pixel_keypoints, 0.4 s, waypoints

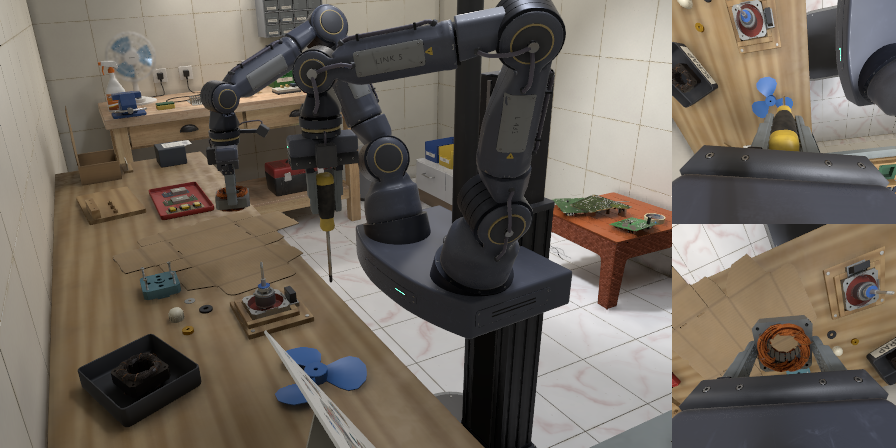R -242 -71 1327, 5 92 38, 17 36 -92, 77. L -17 -33 968, 5 92 38, 98 -12 16, 29. Base. Camera 640, -5 -92 -38

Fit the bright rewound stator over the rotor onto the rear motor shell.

R390376498396443495396460502 L486366499495468497484471501 B499491478
